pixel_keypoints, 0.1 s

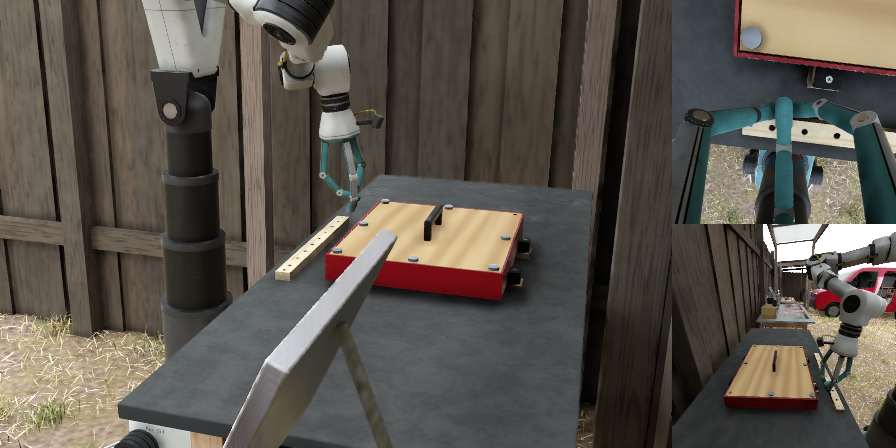R 29 -42 1691, 14 94 30, -65 32 -69, 11, tips 0 -8 200, 8 6 201, 16 -9 181. Base. Camera 521, 0 -96 -30

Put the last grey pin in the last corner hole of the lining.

R512368495521451488513454496t500506498i494493497m500500500 B500500500
